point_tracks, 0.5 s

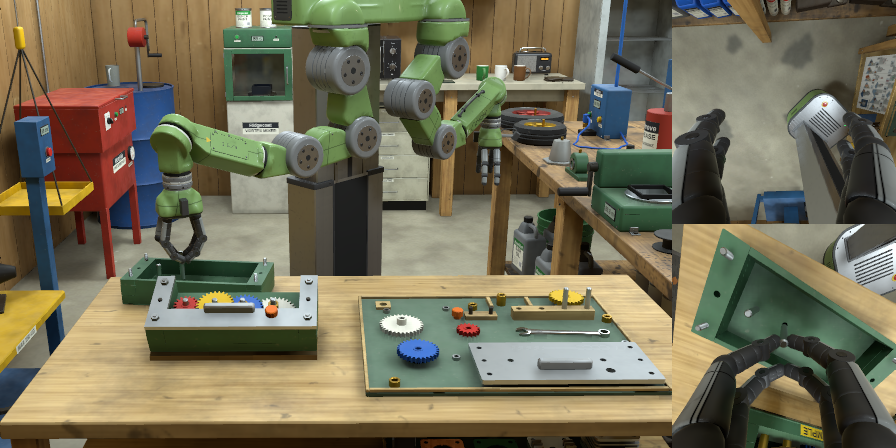R -323 66 1546, 0 95 31, 91 -14 40, 4, tips 19 -10 146, 18 10 146, -18 5 144, -18 -6 144. L 465 -151 2255, 0 95 31, -6 31 -95, 126, tips 18 74 147, 18 -74 147, -18 -74 147, -18 74 147. Base. Camera 1498, 0 -95 -31
0: (177.9, 199.7, 1.508)
1: (176.2, 255.3, 1.541)
2: (187.6, 253.5, 1.551)
3: (0.019, -0.010, 0.146)
4: (0.018, 0.010, 0.146)
5: (-0.018, 0.005, 0.144)
6: (-0.018, -0.006, 0.144)
10: (488.8, 135.5, 2.218)
11: (489.5, 180.1, 2.186)
12: (483.3, 168.3, 2.324)
13: (0.018, 0.074, 0.147)
14: (0.018, -0.074, 0.147)
15: (-0.018, -0.074, 0.147)
16: (-0.018, 0.074, 0.147)
base: (0.000, 0.000, 0.000)

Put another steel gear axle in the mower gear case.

0: (178.7, 209.1, 1.515)
1: (177.9, 264.0, 1.548)
2: (187.3, 262.5, 1.556)
3: (0.019, 0.002, 0.141)
4: (0.018, -0.007, 0.138)
5: (-0.018, -0.007, 0.138)
6: (-0.018, 0.007, 0.138)
10: (488.7, 135.5, 2.218)
11: (489.5, 180.1, 2.186)
12: (483.3, 168.3, 2.324)
